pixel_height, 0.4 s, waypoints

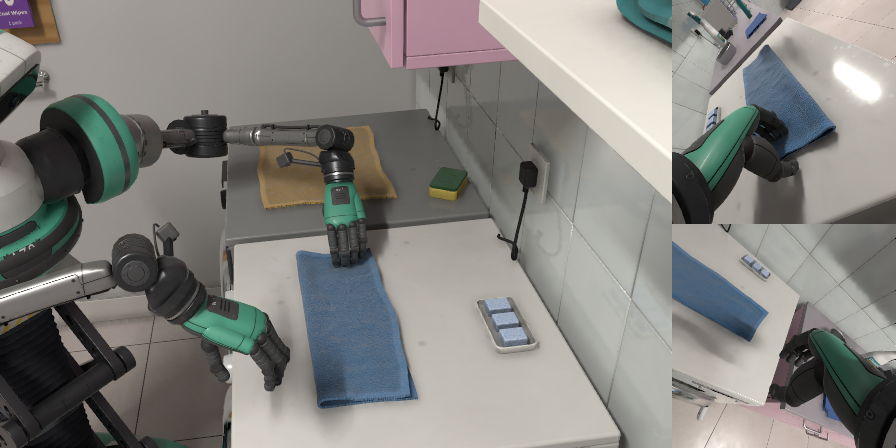R -149 640 678, 1 100 0, 100 -1 7, 44, tips 15 17 124, 21 76 125, 4 76 126, -13 77 122, -28 79 109. L -34 766 1133, 1 100 0, -9 0 100, 44, tips 15 -17 125, 20 -76 126, 4 -76 125, -12 -77 122, -28 -79 109. Camera 786, -3 53 85, 100 5 0

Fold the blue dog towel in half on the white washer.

Rt500499500i501500500l500500500 L335252020500500500500t500501500i501500499m501500500r500500500l500500500
